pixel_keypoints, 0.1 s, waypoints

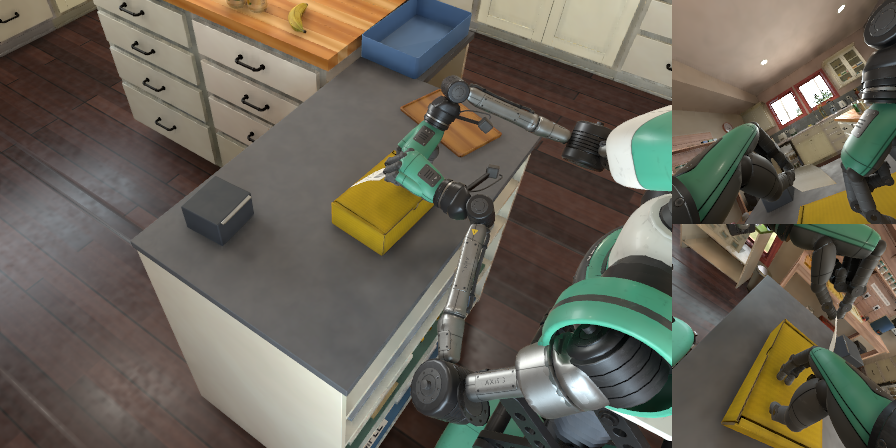R 188 -104 1307, -3 62 79, -70 55 -46, 32, tips 15 23 124, 23 70 126, 6 70 125, -10 40 66, -21 39 60. L 112 -114 1168, -56 -2 83, 54 75 39, 0, tips 15 -34 123, 18 -44 123, 7 -45 63, -10 -43 56, -22 -42 51. Base. Camera 1871, 0 -65 -76

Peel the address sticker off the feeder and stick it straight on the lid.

R586380505586425506570444505t500500500i500502500m500500500r499500500l501500499 L592412502555423502550412502t503485495i503514493m500500500r500500500l501500500 B499500500
